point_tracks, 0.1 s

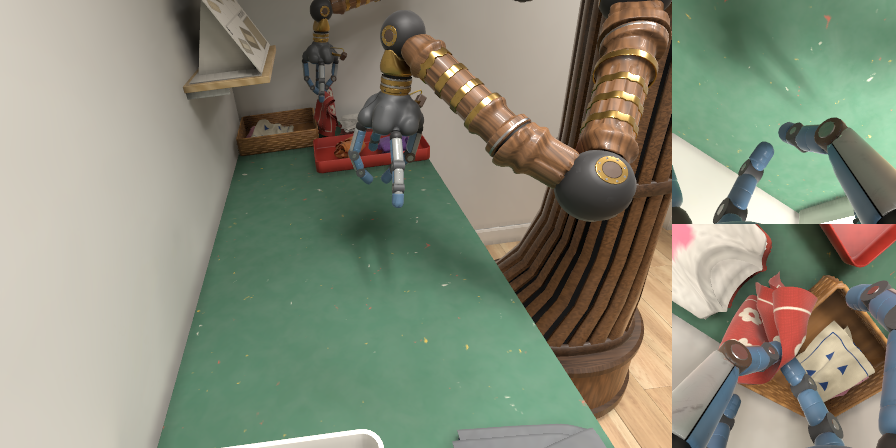R -62 -512 1719, -4 85 52, -99 2 -10, 0, tips 0 -12 180, 93 0 179, 0 8 176, -93 0 179. L 100 -102 955, -7 86 51, 99 1 12, 16, tips 0 6 176, 139 0 161, 0 -30 179, -140 0 160. Base. Camera 644, -10 -84 -52
0: (319.4, 57.2, 1.657)
1: (321.4, 89.8, 1.720)
2: (316.2, 89.8, 1.718)
3: (0.000, -0.012, 0.180)
4: (0.093, 0.000, 0.179)
5: (0.000, 0.008, 0.176)
6: (-0.093, 0.000, 0.179)
10: (389.6, 120.7, 0.894)
11: (390.2, 175.6, 0.957)
12: (373.7, 175.2, 0.953)
13: (0.000, 0.006, 0.176)
14: (0.139, 0.000, 0.161)
15: (0.000, -0.030, 0.179)
16: (-0.140, 0.000, 0.160)
base: (0.000, 0.000, 0.000)

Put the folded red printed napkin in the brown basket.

0: (315.3, 59.3, 1.659)
1: (317.0, 91.9, 1.722)
2: (311.8, 91.8, 1.720)
3: (0.000, -0.004, 0.175)
5: (0.000, 0.002, 0.172)
6: (-0.092, 0.000, 0.179)
10: (389.7, 120.5, 0.893)
11: (390.1, 175.4, 0.957)
12: (373.7, 175.0, 0.952)
14: (0.140, 0.000, 0.160)
